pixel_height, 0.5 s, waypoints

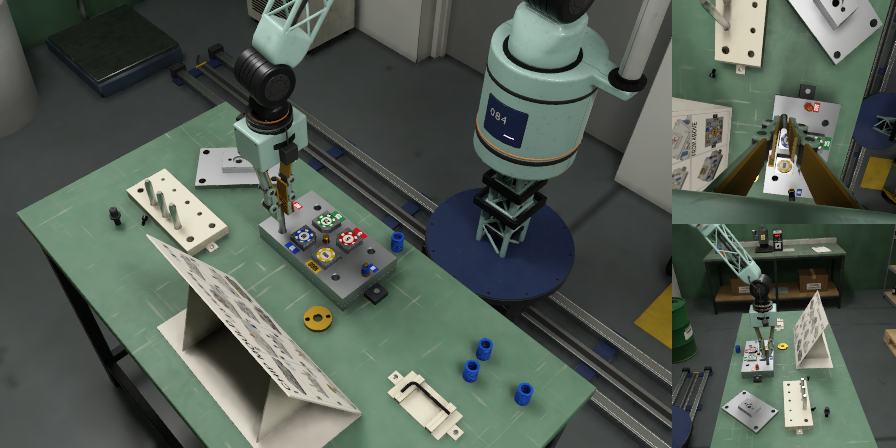R -134 1075 1004, 1 100 0, 74 0 68, 15. Base. Camera 1198, -1 75 66, 100 1 0

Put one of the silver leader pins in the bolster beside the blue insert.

R279210111500500500485 B500500500
